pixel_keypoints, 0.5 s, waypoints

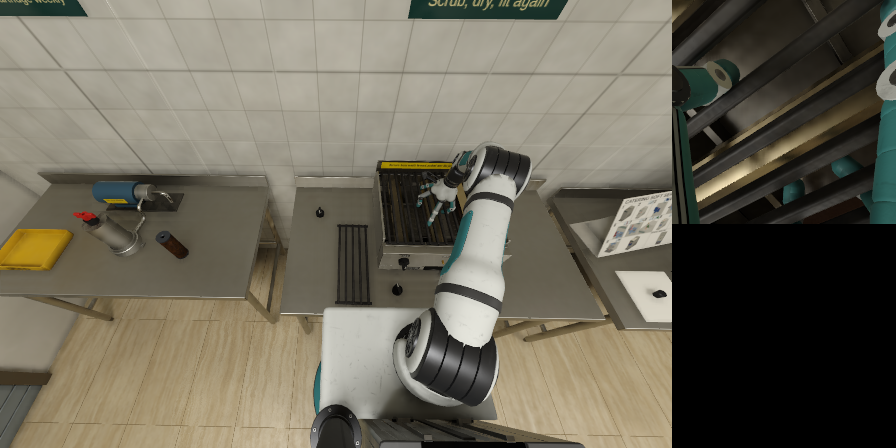R 417 -78 1093, -15 53 83, 99 10 11, 91, tips 0 -60 146, 95 -35 142, 23 45 145, -22 45 146, -98 -36 141. Base. Camera 1044, 0 -54 -84

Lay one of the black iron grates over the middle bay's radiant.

R609446501579471500609475502t500494500i508502495m513510501r484510500l489500493 B500500500
